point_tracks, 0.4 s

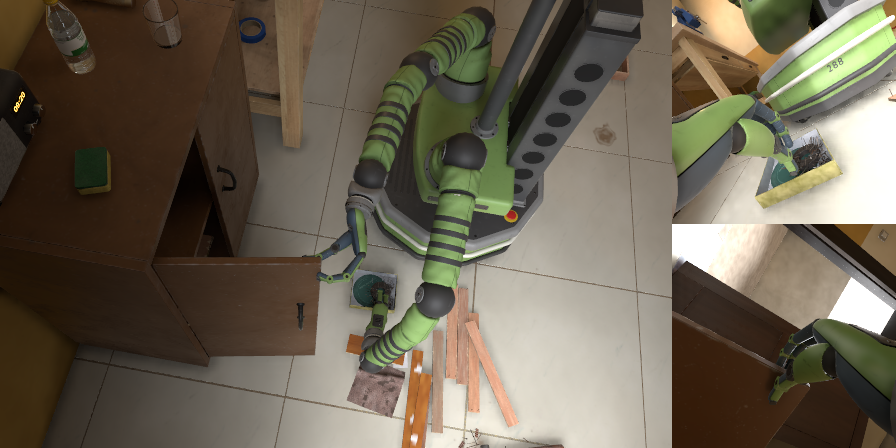R -43 92 1273, -82 51 -26, 57 75 -33, 35, tips 15 15 146, 23 64 143, 6 65 143. L 150 281 2021, 4 -17 98, -13 98 17, 22, tips 15 -22 147, 23 -60 144, 6 -60 144. Camera 2010, 5 -44 -90
0: (359.7, 236.5, 1.303)
1: (307.8, 255.6, 1.282)
2: (322.2, 275.3, 1.263)
3: (0.015, 0.015, 0.146)
4: (0.023, 0.064, 0.143)
5: (0.006, 0.065, 0.143)
10: (380.0, 316.2, 1.903)
11: (377.8, 310.7, 2.025)
12: (379.6, 299.0, 2.018)
13: (0.015, -0.022, 0.147)
14: (0.023, -0.060, 0.144)
15: (0.006, -0.060, 0.144)

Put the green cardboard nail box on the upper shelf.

0: (359.8, 236.5, 1.303)
1: (308.6, 256.5, 1.281)
2: (321.5, 274.2, 1.264)
3: (0.014, 0.014, 0.146)
4: (0.023, 0.057, 0.144)
5: (0.006, 0.059, 0.143)
10: (380.0, 316.1, 1.903)
11: (377.8, 310.6, 2.025)
12: (379.6, 298.9, 2.018)
